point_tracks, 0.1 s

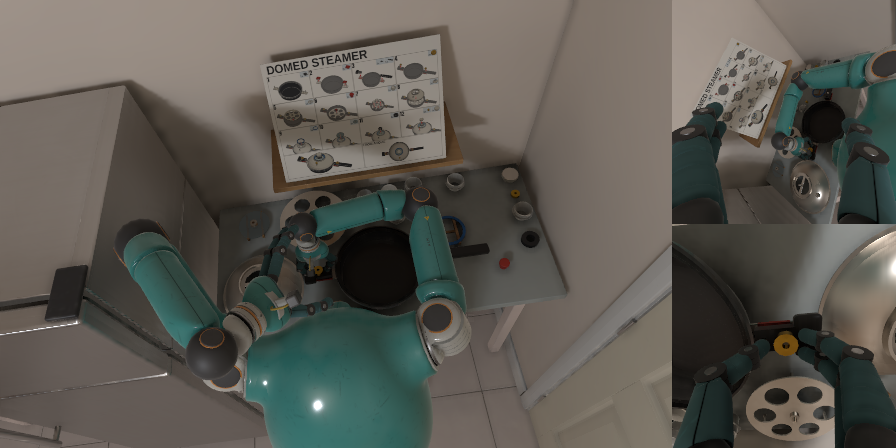R -51 130 1381, 13 53 84, -99 14 7, 31, tips 0 -25 146, 12 24 147, -12 23 147. L -51 78 837, 53 -44 73, 45 87 21, 126, tips 0 75 145, 12 -74 147, -12 -74 147. Base. Camera 2178, -12 -52 -85
0: (310.1, 247.8, 1.280)
1: (326.1, 266.5, 1.379)
2: (308.8, 268.8, 1.383)
3: (0.000, -0.025, 0.146)
4: (0.012, 0.024, 0.147)
5: (-0.012, 0.023, 0.147)
10: (262.8, 306.2, 0.750)
11: (324.7, 302.1, 0.852)
12: (286.8, 231.6, 0.822)
13: (0.000, 0.075, 0.145)
14: (0.012, -0.074, 0.147)
15: (-0.012, -0.074, 0.147)
base: (0.000, 0.000, 0.000)

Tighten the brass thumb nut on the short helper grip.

0: (310.1, 247.8, 1.280)
1: (325.9, 266.6, 1.379)
2: (309.1, 268.8, 1.383)
3: (0.000, -0.022, 0.146)
4: (0.012, 0.021, 0.147)
5: (-0.012, 0.021, 0.147)
10: (262.7, 306.2, 0.750)
11: (324.7, 302.2, 0.852)
12: (286.8, 231.6, 0.822)
